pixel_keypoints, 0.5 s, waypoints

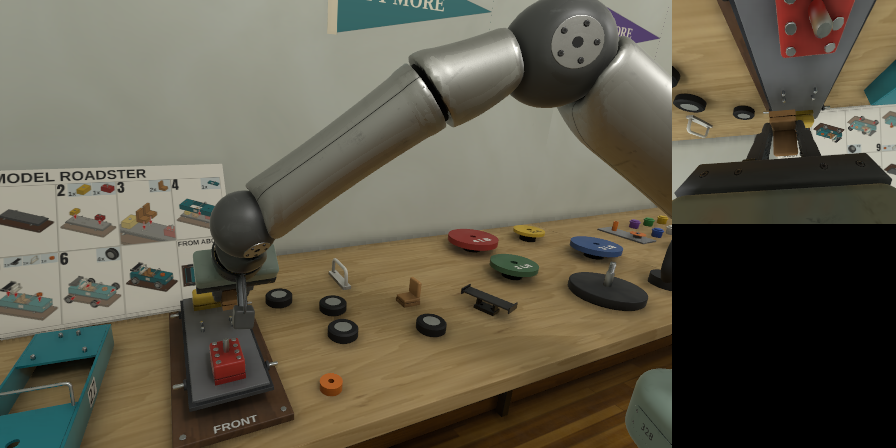R -171 109 625, -29 49 82, -92 9 -38, 33. Base. Camera 1250, 3 -95 -31

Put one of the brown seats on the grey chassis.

R401573500408612497381619503 B500500500
